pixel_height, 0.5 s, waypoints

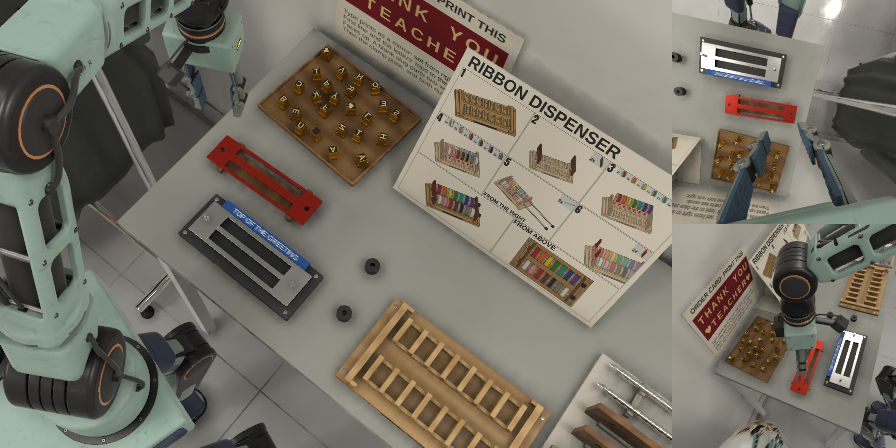R -158 916 598, -1 100 0, -98 -1 21, 50. Camera 1129, 3 92 39, 100 -3 0

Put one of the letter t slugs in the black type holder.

R297107144501421499472
